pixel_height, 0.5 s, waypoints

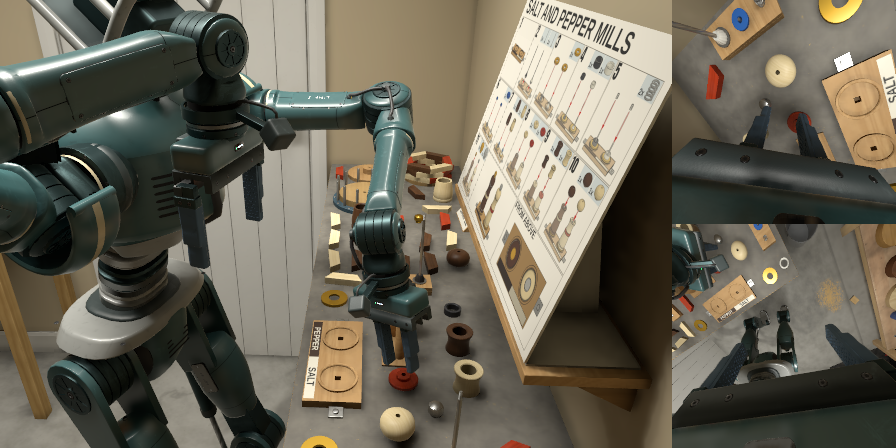R -126 295 560, 0 100 0, -36 0 -93, 110. L 97 568 654, 17 97 -18, -69 25 68, 36. Base. Camera 662, 0 45 89, 100 0 0

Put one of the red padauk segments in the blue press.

R228230366500500500500 L346308094497539499500 B500500500
